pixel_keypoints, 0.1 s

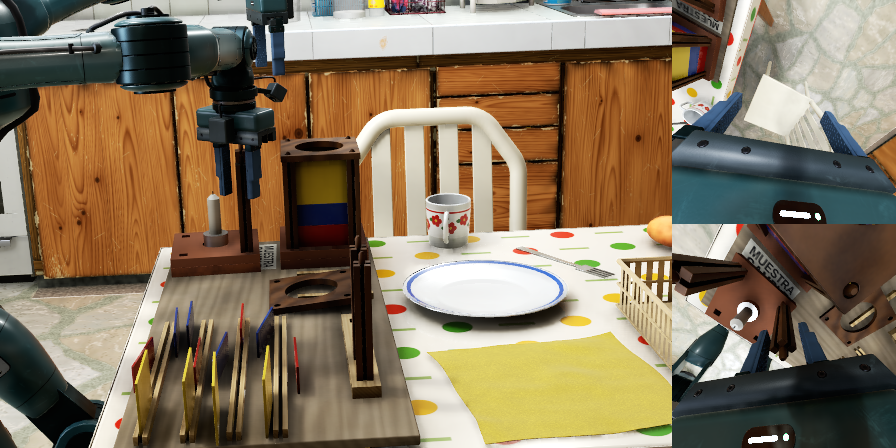R -144 -53 1556, 3 96 29, 86 12 -50, 40. L -117 -281 1833, 4 96 29, -31 -26 91, 110. Base. Camera 532, -3 -96 -29

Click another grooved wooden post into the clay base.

R390315478378434479415440478 L429158500 B500500500
